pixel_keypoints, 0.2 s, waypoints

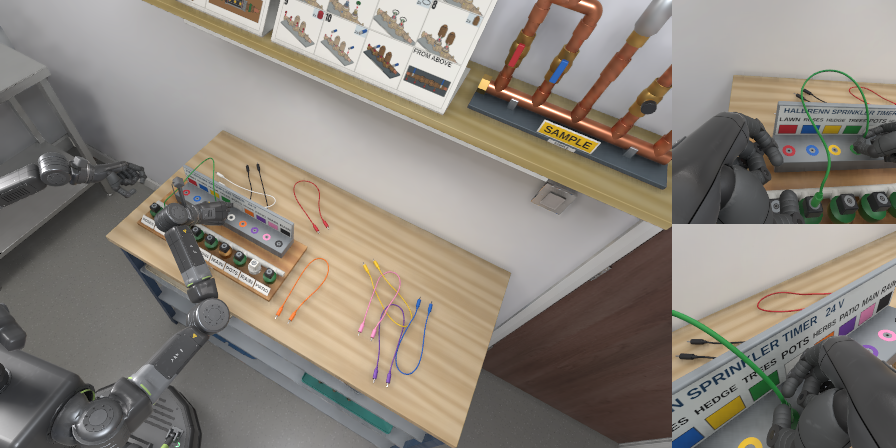R -396 -63 1316, -14 -15 98, 99 -3 14, 0, tips 18 36 107, 18 59 108, 6 43 74, -10 40 66, -22 39 60. L -606 -109 1208, 58 63 52, -32 76 -56, 14, tips 17 -27 107, 18 -68 108, 6 -43 75, -10 -40 66, -22 -39 59. Base. Camera 2035, 10 -55 -83

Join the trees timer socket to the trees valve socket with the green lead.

R377477501382471501384471500t501506496i501494496m500500498r500500499l501500499 L271406500301454498309439502t500500500i500500500m500500500r500500500l500500499 B500500500
